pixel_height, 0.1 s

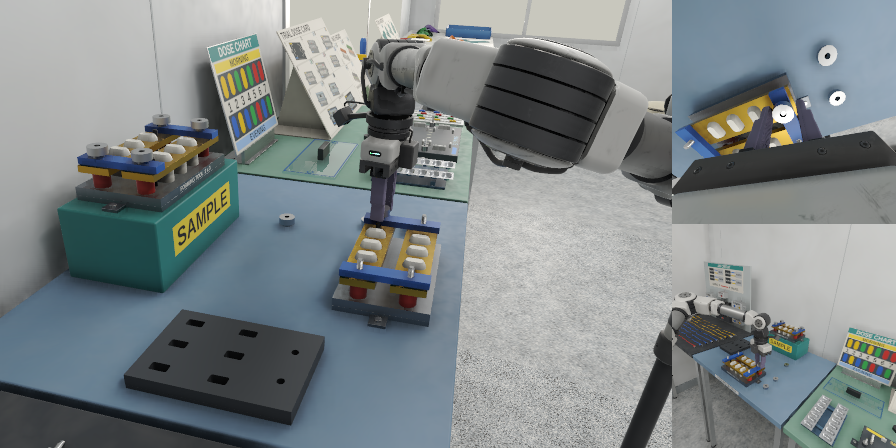R 87 352 790, 0 100 -1, 40 1 92, 33. Base. Camera 429, 2 44 90, 100 -4 0

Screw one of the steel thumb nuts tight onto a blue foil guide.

R381207078500465500467 B500500500
